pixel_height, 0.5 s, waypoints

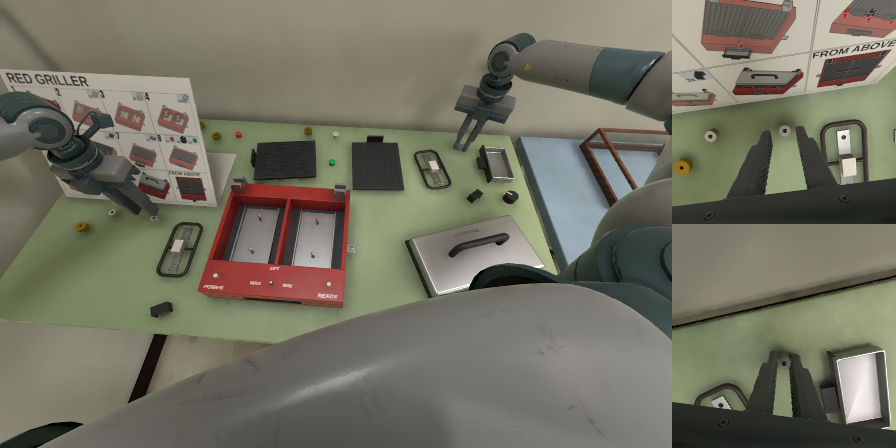R 382 573 593, 0 100 0, 90 0 -43, 16. L -468 535 338, 1 100 0, 100 -1 -8, 33. Base. Camera 589, 0 87 49, 100 0 0

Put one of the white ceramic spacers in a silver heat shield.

R460139048500500500493 L143208053500500500500 B500500500
